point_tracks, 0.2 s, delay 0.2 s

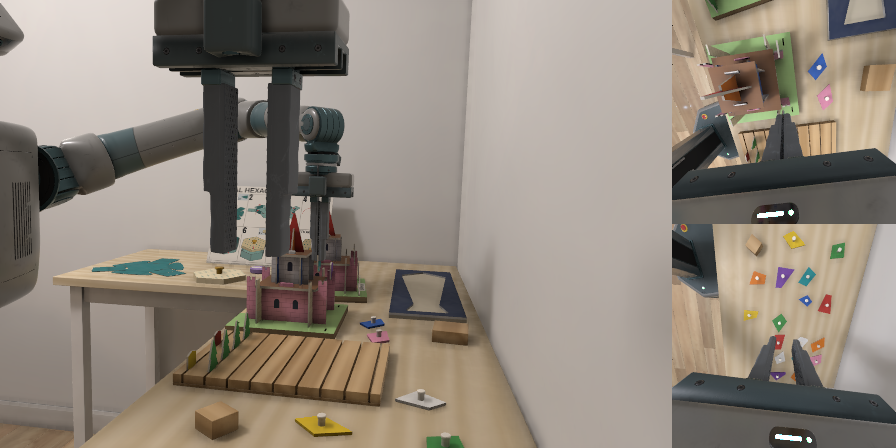R -62 9 374, -3 99 10, 98 5 -21, 30. L -35 62 1043, -3 99 10, 99 5 -15, 2. Base. Camera 340, 3 -99 -11
0: (251.7, 67.4, 0.361)
1: (217.7, 234.0, 0.379)
2: (282.3, 237.9, 0.369)
10: (319.5, 194.3, 1.031)
11: (323.1, 253.5, 1.041)
12: (312.7, 252.9, 1.045)
base: (0.000, 0.000, 0.000)

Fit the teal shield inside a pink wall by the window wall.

0: (251.9, 67.6, 0.361)
1: (217.8, 234.2, 0.379)
2: (282.4, 238.1, 0.369)
10: (323.9, 200.3, 1.041)
11: (327.3, 258.8, 1.053)
12: (317.8, 258.3, 1.056)
